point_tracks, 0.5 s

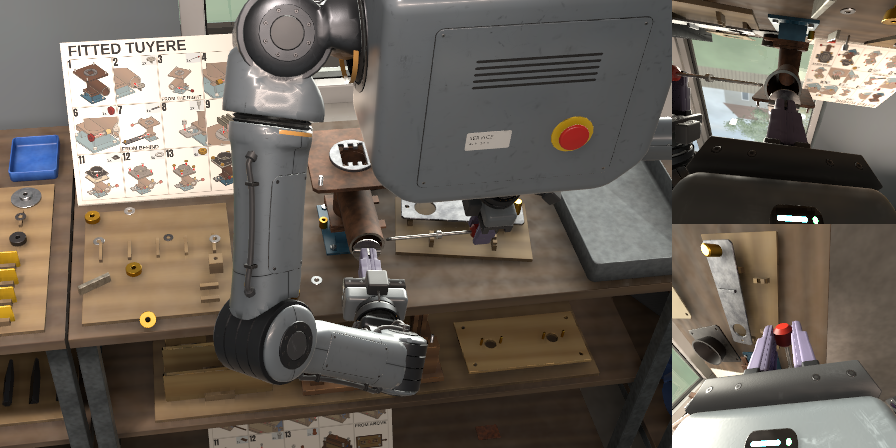R 245 10 1671, -9 49 87, 15 87 -47, 24. L 52 57 1594, -7 -62 78, -99 -3 -12, 3. Base. Camera 2075, 4 -72 -69
0: (495.4, 192.4, 1.567)
1: (476.4, 217.4, 1.681)
2: (482.0, 240.0, 1.660)
10: (374.7, 309.3, 1.501)
11: (360.1, 257.9, 1.593)
12: (374.0, 258.4, 1.596)
base: (0.000, 0.000, 0.000)

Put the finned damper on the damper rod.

0: (495.3, 192.2, 1.566)
1: (477.7, 223.1, 1.676)
2: (480.3, 233.9, 1.666)
10: (382.8, 310.7, 1.522)
11: (362.6, 259.6, 1.611)
12: (374.6, 258.6, 1.614)
